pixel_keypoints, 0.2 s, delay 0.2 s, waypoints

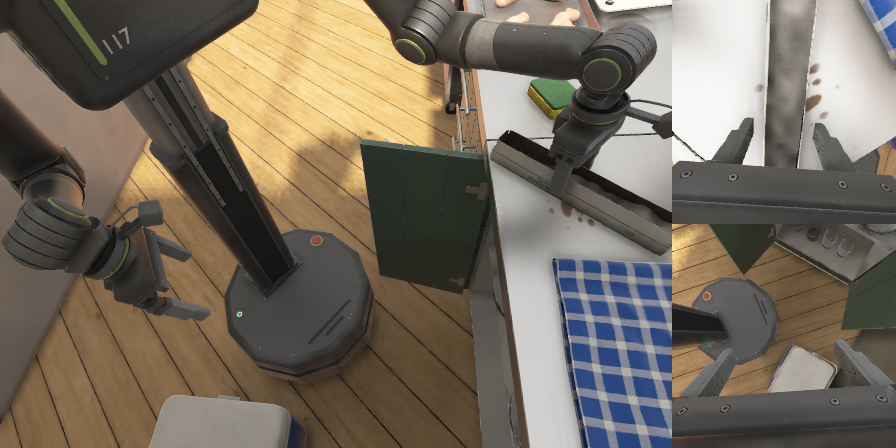R -227 91 605, 47 38 79, 45 67 -59, 110. L 393 -82 648, 21 59 78, -76 60 -25, 66. Camera 959, -16 -55 -82

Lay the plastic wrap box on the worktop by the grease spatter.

R284550501346541501365636500 L744277457715405445748360448
